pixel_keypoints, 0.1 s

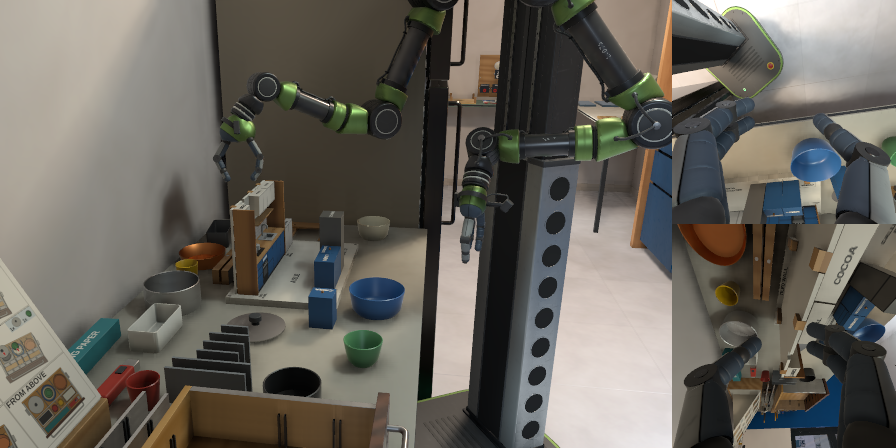R -244 -124 1512, 5 100 3, 99 -6 9, 49, tips 0 -34 145, 12 33 146, -12 33 147. L 307 60 1359, 0 95 32, -41 30 -86, 65, tips 0 42 145, 12 -40 146, -12 -41 147. Base. Camera 640, 0 -95 -32

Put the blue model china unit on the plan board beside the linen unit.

R401356500389427500419425501t500501500i500500500m500500500 L618467496619553490612531500t500500500i500500500m500500499 B500500500
